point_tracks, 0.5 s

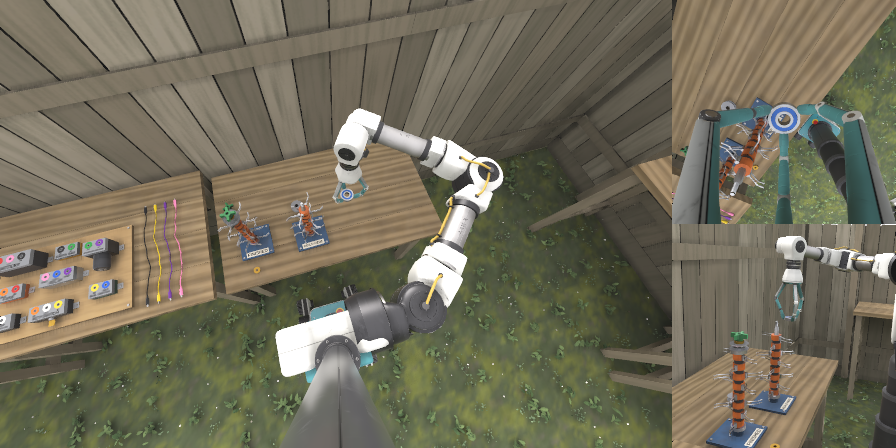R 40 -110 945, 1 35 94, 33 88 -34, 44, tips 0 -28 198, 25 15 199, -24 14 199. Base. Camera 1162, 0 -36 -93
0: (347.1, 176.7, 0.833)
1: (343.0, 186.4, 0.956)
2: (348.8, 200.9, 0.934)
3: (0.000, -0.028, 0.198)
4: (0.025, 0.015, 0.199)
5: (-0.024, 0.014, 0.199)
base: (0.000, 0.000, 0.000)

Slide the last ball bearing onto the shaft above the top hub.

0: (306.5, 180.0, 0.780)
1: (308.2, 191.6, 0.901)
2: (312.3, 203.5, 0.884)
3: (0.000, -0.018, 0.196)
4: (0.008, 0.006, 0.195)
5: (-0.008, 0.005, 0.194)
